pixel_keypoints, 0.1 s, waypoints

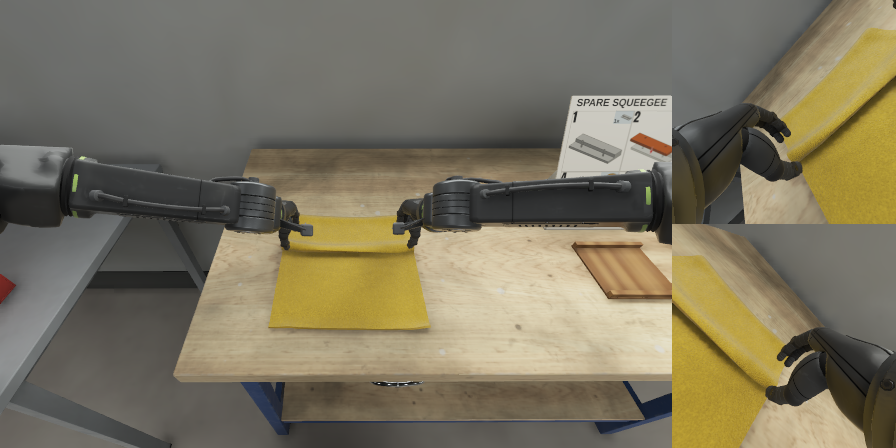R 149 21 630, -1 66 75, -12 -74 66, 36, tips 13 15 104, 20 63 105, 5 64 105, -8 33 56, -18 32 50. L -97 25 628, 1 67 75, -12 74 -66, 36, tips 13 -15 105, 20 -64 105, 5 -64 105, -9 -33 55, -18 -33 50. Base. Head 0 46. Camera 1420, 0 -70 -72

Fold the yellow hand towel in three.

R602528353590611368580566383t500497500i500503500m500503500r500500500l500500500 L430529354438612369446567384t500503500i500497500m500497500r500500499l500500500 B500500500 E496499
